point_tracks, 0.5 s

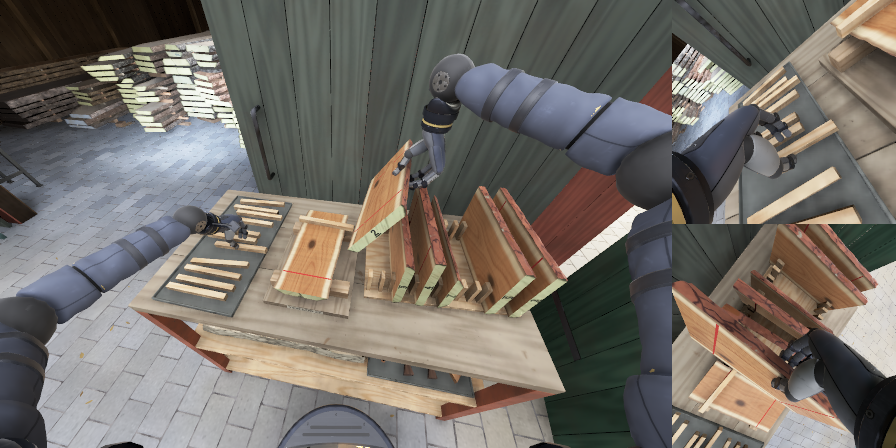R 172 -121 571, -61 48 64, 77 54 34, 17, tips 15 26 124, 22 60 125, 2 58 126, -13 56 122, -27 53 109. L -333 56 770, 0 71 71, -16 70 -70, 28, tips 15 -25 124, 24 -68 126, 6 -69 125, -10 -40 66, -21 -38 59. Base. Head 0 45. Camera 1497, 0 -71 -71
0: (445.9, 142.3, 0.495)
1: (397.6, 171.0, 0.565)
2: (407.4, 180.0, 0.577)
3: (0.015, 0.026, 0.124)
4: (0.022, 0.060, 0.125)
5: (0.002, 0.058, 0.126)
6: (-0.013, 0.056, 0.122)
7: (-0.027, 0.053, 0.109)
10: (226.1, 213.7, 0.685)
11: (234.9, 244.7, 0.753)
12: (241.4, 234.2, 0.787)
13: (0.015, -0.025, 0.124)
14: (0.024, -0.068, 0.126)
15: (0.006, -0.069, 0.125)
16: (-0.010, -0.040, 0.066)
17: (-0.021, -0.038, 0.059)
base: (0.000, 0.000, 0.000)
head: (0.001, 0.786)

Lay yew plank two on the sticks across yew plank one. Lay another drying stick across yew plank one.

0: (447.1, 141.5, 0.492)
1: (400.1, 172.0, 0.564)
2: (405.9, 177.4, 0.572)
3: (0.018, 0.078, 0.096)
4: (0.019, 0.030, 0.110)
5: (0.005, 0.042, 0.117)
6: (-0.012, 0.051, 0.120)
7: (-0.026, 0.051, 0.108)
10: (222.9, 215.8, 0.705)
11: (231.8, 245.9, 0.774)
12: (238.2, 235.5, 0.807)
14: (0.024, -0.068, 0.125)
15: (0.006, -0.068, 0.126)
17: (-0.021, -0.039, 0.059)
